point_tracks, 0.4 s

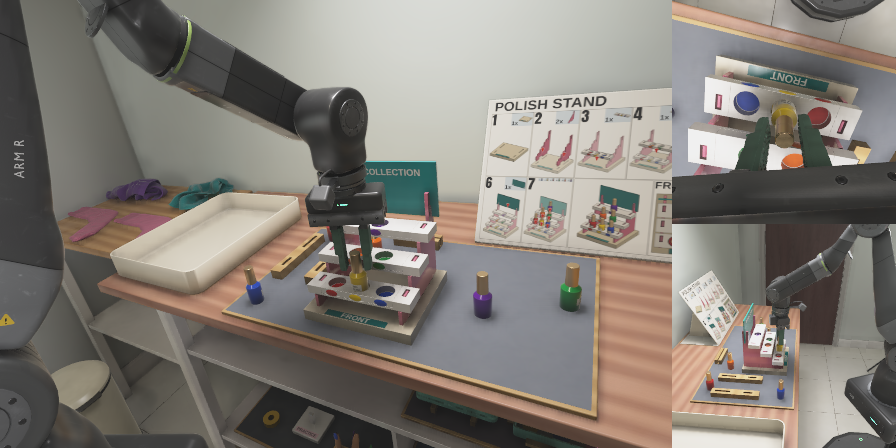R 31 58 633, 16 90 41, -96 5 26, 27. Base. Camera 436, -16 -90 -41
0: (343.4, 188.6, 0.583)
1: (369.5, 259.8, 0.627)
2: (340.3, 260.5, 0.639)
base: (0.000, 0.000, 0.000)

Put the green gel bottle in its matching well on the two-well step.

0: (338.4, 156.5, 0.563)
1: (365.9, 232.4, 0.606)
2: (335.8, 233.7, 0.618)
